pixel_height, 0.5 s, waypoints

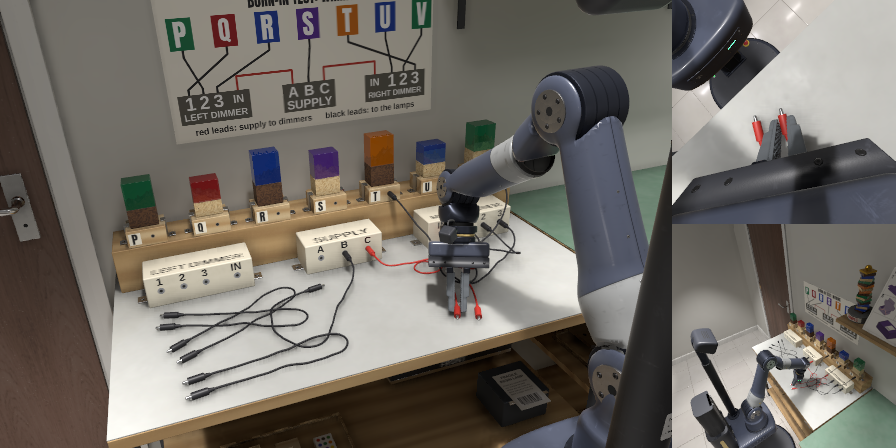R 201 601 882, -6 91 -42, -99 0 14, 11. Base. Camera 621, -2 43 90, 100 5 0

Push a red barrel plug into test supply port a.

R455293042500505500489 B500500500
